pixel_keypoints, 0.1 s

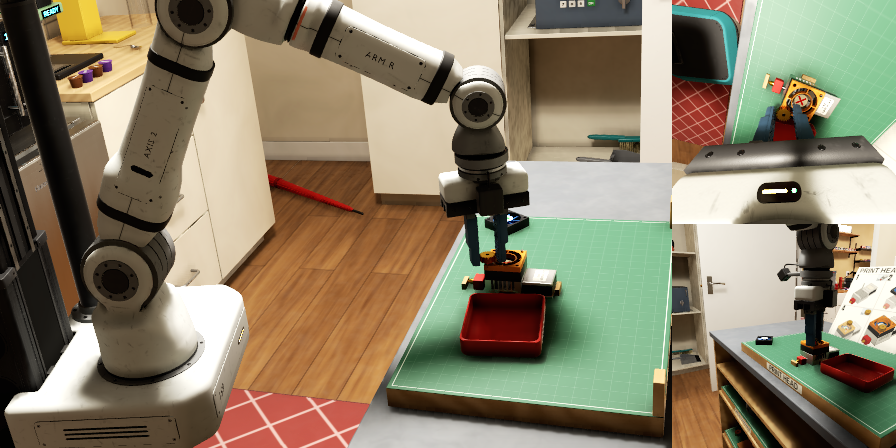R 208 41 1274, 12 90 41, 99 -15 4, 25. Camera 685, -12 -90 -42

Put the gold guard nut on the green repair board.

R644423500634541508665545492
